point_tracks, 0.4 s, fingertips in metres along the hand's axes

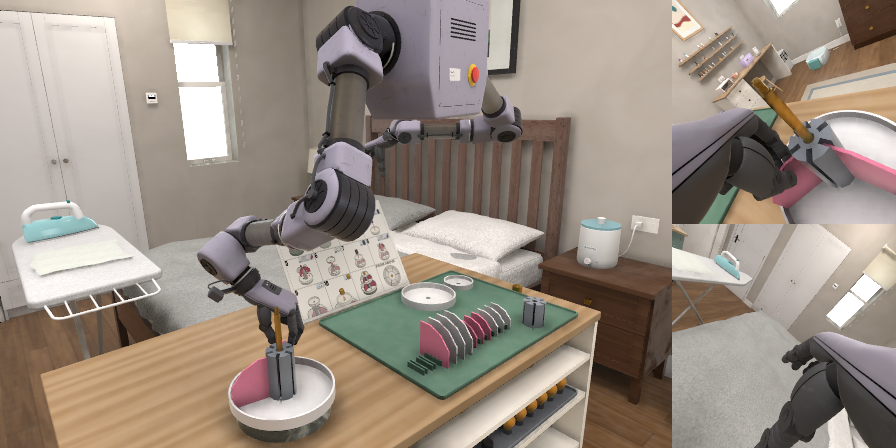R 126 -197 1677, -12 92 36, -72 -33 60, 96, tips 15 -12 123, 26 105 124, 5 106 125, -16 106 122, -40 102 103. L -109 247 945, 11 96 27, -99 7 13, 5, tips 15 -37 125, 21 -57 125, 5 -56 126, -12 -42 56, -28 -39 51. Base. Camera 603, -4 -96 -26
0: (374.6, 136.2, 1.633)
1: (382.1, 173.2, 1.642)
2: (357.5, 164.8, 1.712)
3 thumb: (0.015, -0.012, 0.123)
4 index: (0.026, 0.105, 0.124)
5 middle: (0.005, 0.106, 0.125)
6 ring: (-0.016, 0.106, 0.122)
7 little: (-0.040, 0.102, 0.103)
10: (273.8, 289.7, 0.913)
11: (276.2, 343.7, 0.947)
12: (287.9, 343.2, 0.943)
13 thumb: (0.015, -0.037, 0.125)
14 index: (0.021, -0.057, 0.125)
15 middle: (0.005, -0.056, 0.126)
16 ring: (-0.012, -0.042, 0.056)
17 little: (-0.028, -0.039, 0.051)
base: (0.000, 0.000, 0.000)

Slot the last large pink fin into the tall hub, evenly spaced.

0: (374.5, 136.2, 1.633)
1: (382.1, 173.1, 1.642)
2: (357.5, 164.8, 1.712)
10: (271.4, 274.0, 0.910)
11: (271.7, 329.0, 0.943)
12: (287.4, 327.6, 0.942)
13 thumb: (0.015, -0.033, 0.125)
14 index: (0.021, -0.060, 0.125)
15 middle: (0.005, -0.061, 0.126)
16 ring: (-0.012, -0.040, 0.065)
17 little: (-0.027, -0.037, 0.058)
